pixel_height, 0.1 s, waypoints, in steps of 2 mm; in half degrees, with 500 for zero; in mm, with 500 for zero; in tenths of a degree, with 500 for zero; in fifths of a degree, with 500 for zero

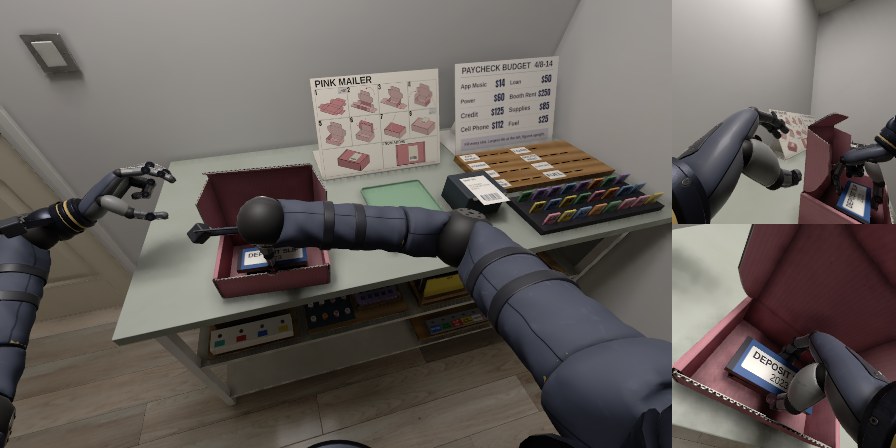R -139 473 386, 0 100 0, -17 0 99, 53, tips 15 10 124, 23 78 126, 6 78 125, -10 43 56, -22 41 51. L -347 348 432, 92 36 14, -16 68 -71, 59, tips 15 -10 125, 24 -84 126, 6 -84 125, -10 -40 66, -22 -39 60. Base. Head -12 45. Camera 1329, 0 70 71, 100 0 0

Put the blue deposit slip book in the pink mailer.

R273256422500500500487t500499500i500501500m500501500r500500500l501499501 L163196490500499500499t500500500i500500500m500500500r500500500l500500500 B500500499 E501501
